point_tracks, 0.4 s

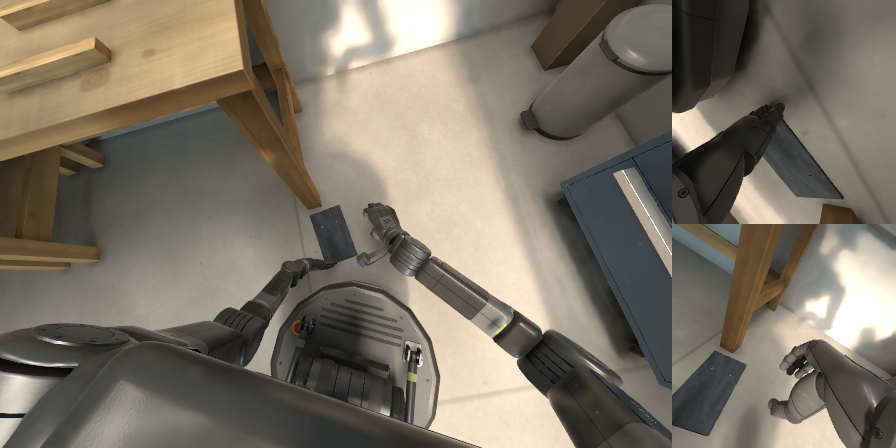R 109 2 708, -9 13 99, -26 -96 11, 46, tips 15 16 124, 21 78 125, 4 78 126, -12 78 122, -27 80 109. L -86 109 962, 9 -68 73, -63 -61 -49, 32, tips 56 -104 75, 25 -146 93, 4 -155 100, -18 -145 98, -39 -123 85. Base. Head 15 50. Camera 1010, -12 -22 -97
0: (380.2, 217.6, 0.590)
1: (372.3, 233.6, 0.705)
2: (366.4, 213.5, 0.712)
3: (0.015, 0.016, 0.124)
4: (0.021, 0.078, 0.125)
5: (0.004, 0.078, 0.126)
6: (-0.012, 0.078, 0.122)
7: (-0.027, 0.080, 0.109)
10: (310.2, 271.7, 0.874)
11: (310.8, 245.0, 0.950)
12: (318.9, 251.7, 0.975)
13: (0.056, -0.104, 0.075)
14: (0.025, -0.146, 0.093)
15: (0.004, -0.155, 0.100)
16: (-0.018, -0.145, 0.098)
17: (-0.039, -0.123, 0.085)
base: (0.000, 0.000, 0.000)
head: (0.261, 0.872)

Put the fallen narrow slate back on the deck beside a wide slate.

0: (364.5, 215.5, 0.619)
1: (359.1, 230.7, 0.735)
2: (353.2, 211.4, 0.740)
4: (0.021, 0.077, 0.125)
5: (0.004, 0.077, 0.126)
7: (-0.027, 0.079, 0.109)
10: (306.0, 265.9, 0.882)
11: (307.9, 239.8, 0.956)
12: (315.2, 246.2, 0.980)
13: (0.056, -0.103, 0.075)
14: (0.028, -0.142, 0.099)
15: (0.004, -0.152, 0.103)
